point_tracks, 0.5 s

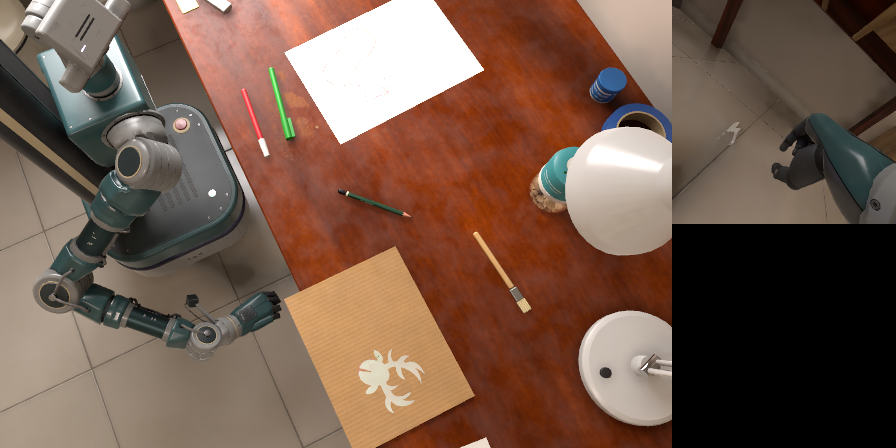R -170 203 1438, 30 7 95, 75 -63 -19, 10, tips 15 29 124, 15 65 125, 6 44 74, -10 40 66, -21 39 59. Camera 1650, -1 -29 -96
0: (247.3, 305.8, 1.324)
1: (263.8, 306.3, 1.441)
2: (272.6, 299.1, 1.436)
3: (0.015, 0.029, 0.124)
4: (0.015, 0.065, 0.125)
5: (0.006, 0.044, 0.074)
6: (-0.010, 0.040, 0.066)
7: (-0.021, 0.039, 0.059)

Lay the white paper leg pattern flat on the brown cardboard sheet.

0: (250.8, 309.3, 1.377)
1: (266.4, 309.6, 1.494)
2: (275.1, 302.5, 1.488)
5: (0.006, 0.043, 0.074)
6: (-0.010, 0.041, 0.065)
7: (-0.021, 0.040, 0.059)
